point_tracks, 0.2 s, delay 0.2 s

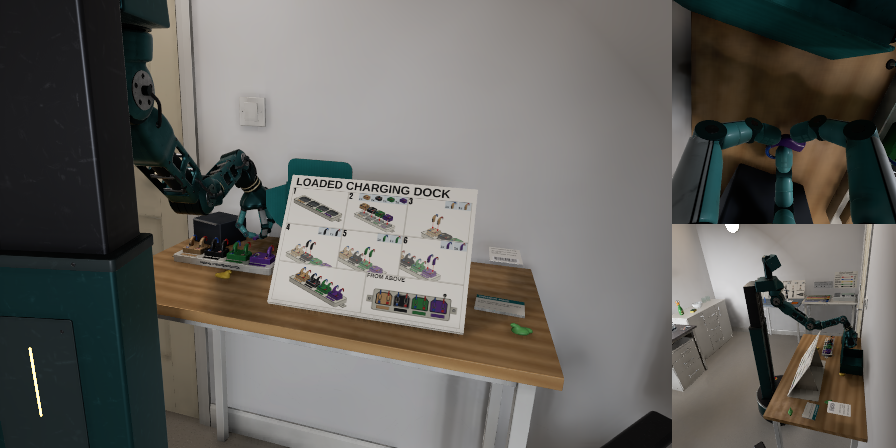R -229 43 1375, 7 98 18, -55 19 -82, 15, tips 0 -13 135, 14 8 137, -15 9 137. Base. Camera 446, 3 -96 -27
0: (255.1, 197.8, 1.354)
1: (263.1, 236.1, 1.389)
2: (255.2, 238.5, 1.361)
3: (0.000, -0.013, 0.135)
4: (0.014, 0.008, 0.137)
5: (-0.015, 0.009, 0.137)
base: (0.000, 0.000, 0.000)

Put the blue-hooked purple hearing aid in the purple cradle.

0: (247.7, 190.2, 1.330)
1: (254.2, 229.8, 1.359)
2: (249.5, 231.1, 1.343)
3: (0.000, -0.012, 0.135)
4: (0.009, 0.005, 0.133)
5: (-0.011, 0.006, 0.133)
